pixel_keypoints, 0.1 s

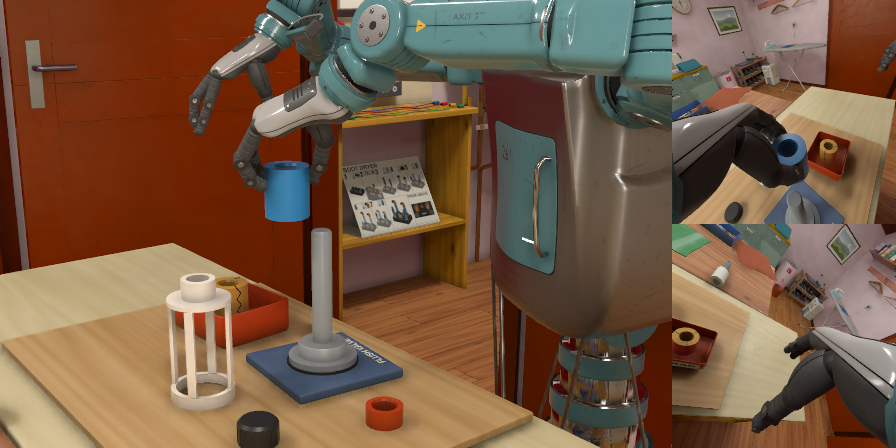R -147 -149 1314, 1 97 25, -98 6 -21, 96, tips 15 -12 123, 21 106 124, 4 106 125. L -56 -57 1001, -5 72 70, 100 -2 9, 44, tips 15 -17 124, 21 -76 125, 4 -76 125. Base. Camera 447, -1 -97 -25

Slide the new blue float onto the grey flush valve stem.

R399231500 L476301489501430487458431493t502475494i499515497m500508498
